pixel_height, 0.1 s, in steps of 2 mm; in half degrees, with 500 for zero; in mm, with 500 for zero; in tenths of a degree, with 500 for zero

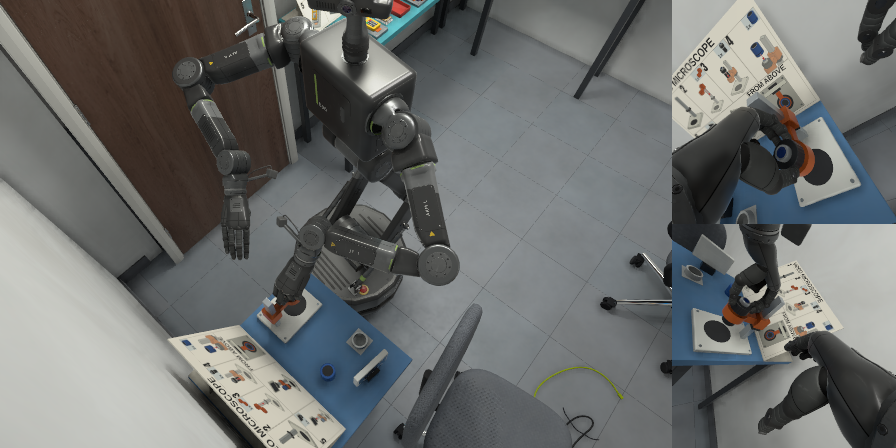R -287 1139 591, -11 94 -33, 17 -31 -94, 96, tips 15 -12 123, 21 106 124, 4 106 125, -13 107 122, -28 104 102. L -151 1177 456, -2 100 -1, 62 2 78, 35, tips 16 -22 124, 24 -72 125, 6 -73 125, -10 -41 63, -21 -40 57. Base. Camera 2126, -2 87 49, 100 2 0

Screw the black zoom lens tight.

R243240494t500500500r500500500 L290289475500553499485t501476493i498512498m500513496r500500498l501500499 B500500500
